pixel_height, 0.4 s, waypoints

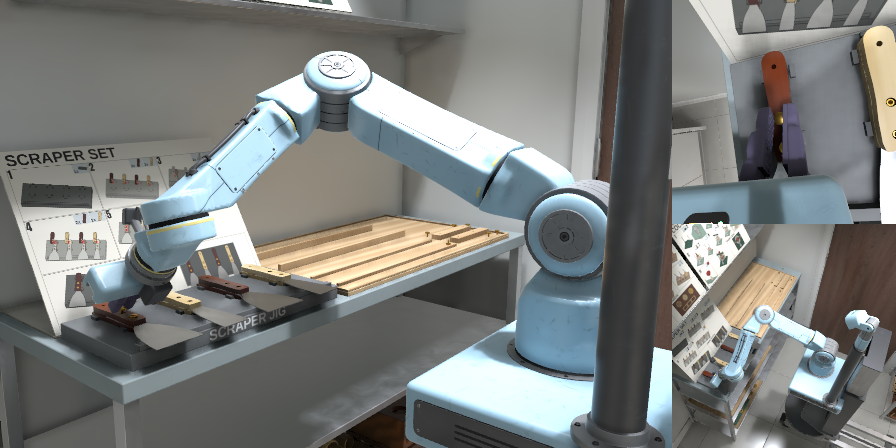R -304 303 921, -54 71 45, 65 1 76, 10. Base. Camera 363, 0 20 98, 100 0 0

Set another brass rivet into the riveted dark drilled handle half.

R125302057500500500511
